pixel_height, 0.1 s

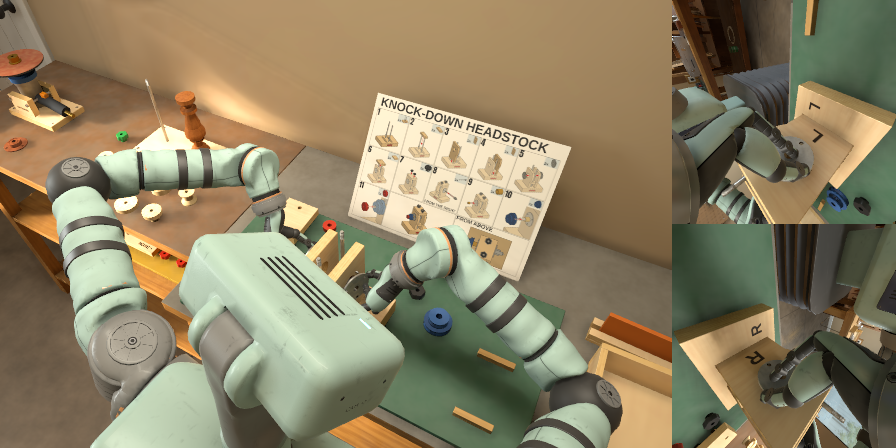R 22 762 538, -45 61 66, -55 39 -74, 30, tips 13 10 105, 17 31 101, 6 74 106. L -84 761 605, 76 64 -12, 45 -38 81, 28, tips 16 -11 105, 17 -30 101, 5 -73 105. Base. Camera 908, -2 74 68, 100 3 0

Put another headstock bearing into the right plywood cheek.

R360288145500500500485t499514498i500500500m499484497 L304260146500500500485t499483498i500499500m500514498 B500500500
